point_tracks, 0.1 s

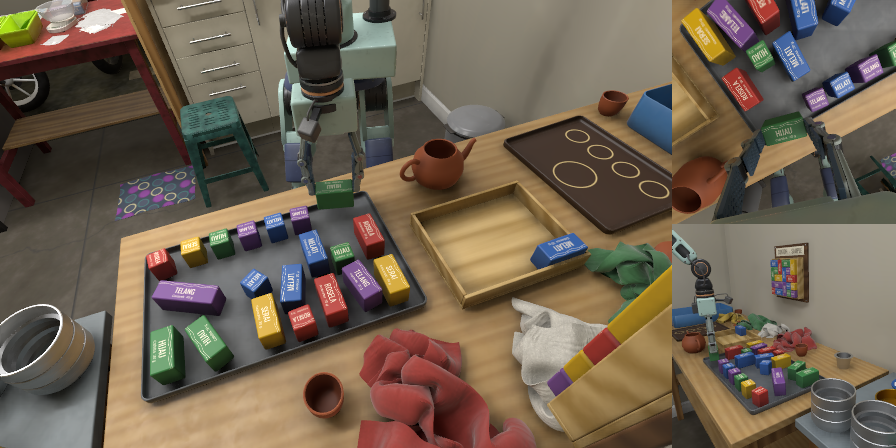R -5 -78 678, 8 66 75, -100 8 4, 69. Camera 1352, -8 -65 -75
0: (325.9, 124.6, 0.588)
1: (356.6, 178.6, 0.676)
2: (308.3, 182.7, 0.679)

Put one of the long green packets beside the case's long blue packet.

0: (337.8, 107.2, 0.560)
1: (367.2, 167.2, 0.646)
2: (318.7, 168.9, 0.653)
